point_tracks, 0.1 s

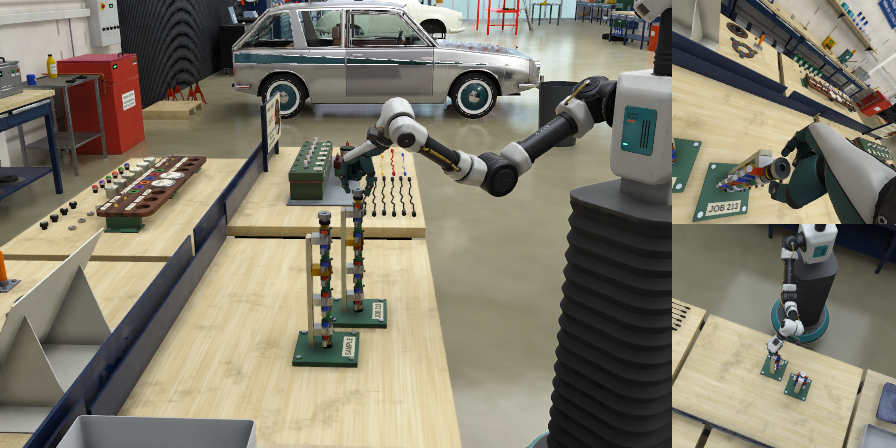R 55 -88 1769, 2 94 33, -87 -15 47, 25, tips 14 19 125, 15 75 125, 6 43 74, -10 41 66, -21 39 60. Base. Camera 1587, -1 -95 -32
0: (356.1, 142.9, 1.730)
1: (364.3, 189.9, 1.759)
2: (348.9, 187.8, 1.780)
3: (0.014, 0.019, 0.125)
4: (0.015, 0.075, 0.125)
5: (0.006, 0.043, 0.074)
6: (-0.010, 0.041, 0.066)
7: (-0.021, 0.039, 0.060)
base: (0.000, 0.000, 0.000)

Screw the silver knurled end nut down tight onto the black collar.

0: (355.7, 142.7, 1.729)
1: (364.6, 189.0, 1.765)
2: (347.5, 188.3, 1.773)
4: (0.015, 0.075, 0.126)
5: (0.006, 0.044, 0.074)
6: (-0.010, 0.040, 0.065)
7: (-0.021, 0.039, 0.059)
base: (0.000, 0.000, 0.001)
